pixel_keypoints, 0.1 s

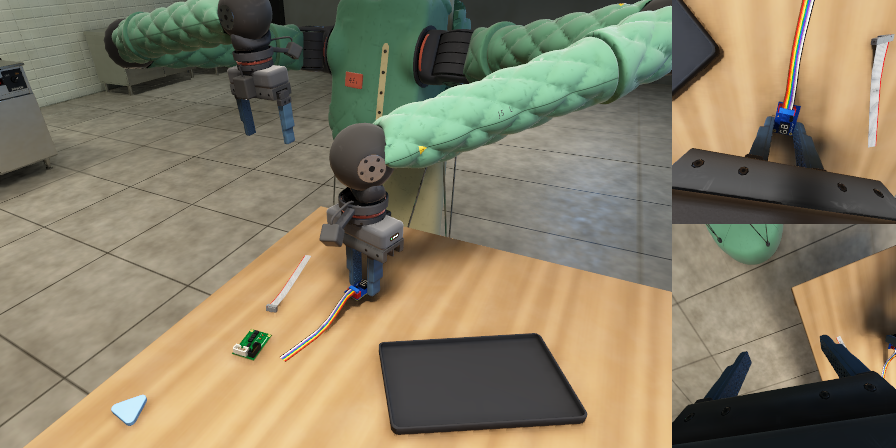R -129 -176 835, 10 84 54, 79 26 -56, 96. L 45 90 682, 4 86 51, -70 -34 63, 27. Camera 456, -4 -86 -51

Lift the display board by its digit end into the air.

R411275446415366458449378453 L524452475517549473535564480
